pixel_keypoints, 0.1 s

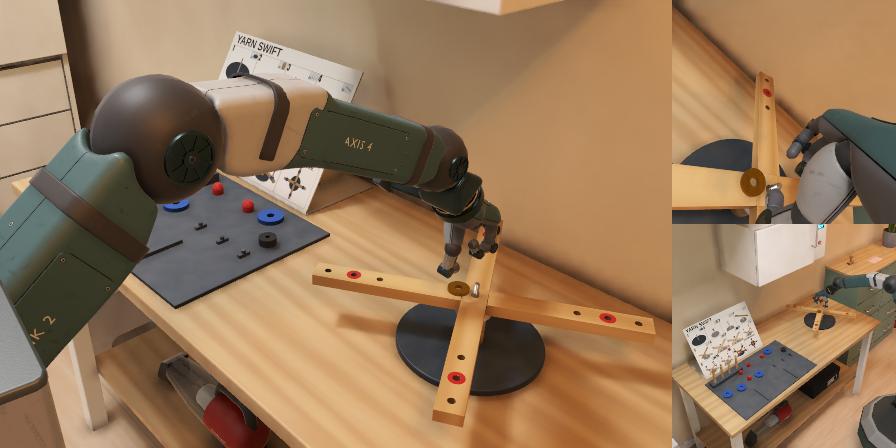R 185 61 953, -1 87 50, 74 -33 59, 26, tips 17 18 106, 16 76 108, 6 44 74. Base. Camera 655, 1 -87 -49

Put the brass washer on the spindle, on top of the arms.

R633448504615569505633554502t500501501i500500500m500500500 B500500500
